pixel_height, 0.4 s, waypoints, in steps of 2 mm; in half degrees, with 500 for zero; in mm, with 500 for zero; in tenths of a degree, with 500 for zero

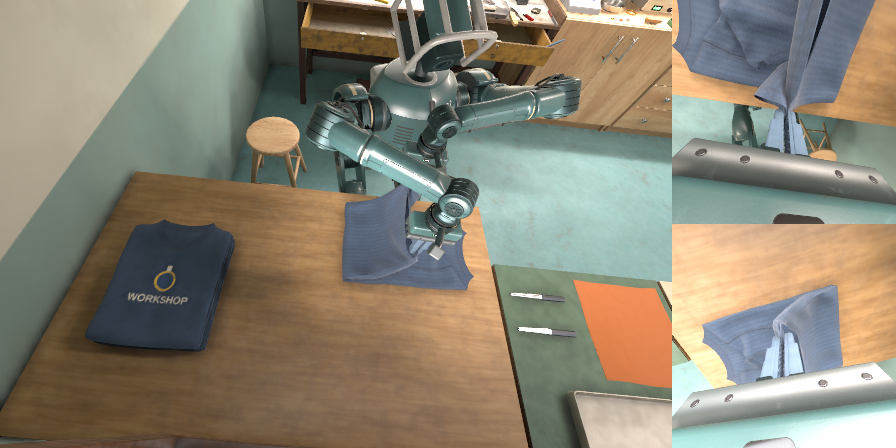R 245 672 366, -11 99 1, -99 -11 9, 4. L 259 674 587, -11 99 1, -99 -11 9, 4. Base. Camera 1663, 6 84 54, 100 -7 0

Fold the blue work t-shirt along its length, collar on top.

R428249495500501503496 L420181494500500503496 B500500500
